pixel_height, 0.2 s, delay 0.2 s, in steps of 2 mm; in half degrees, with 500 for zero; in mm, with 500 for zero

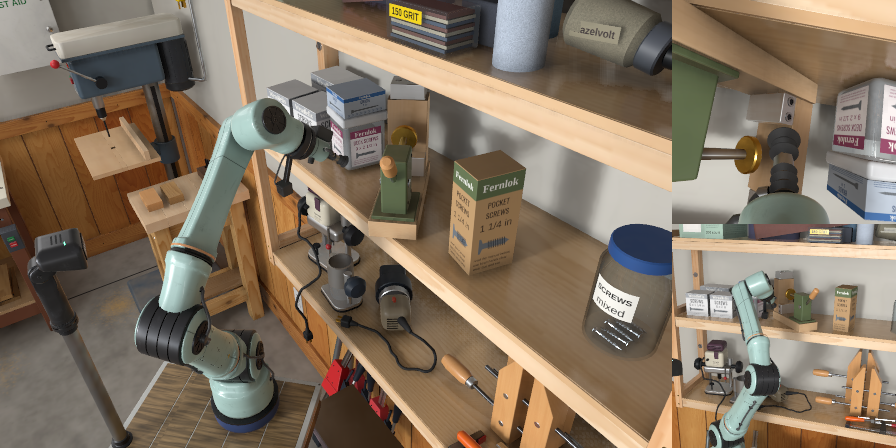R -17 500 945, 70 61 38, -65 33 68, 40. Camera 2136, -4 56 82, 100 7 0

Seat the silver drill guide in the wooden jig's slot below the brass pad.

R343161818500500501500
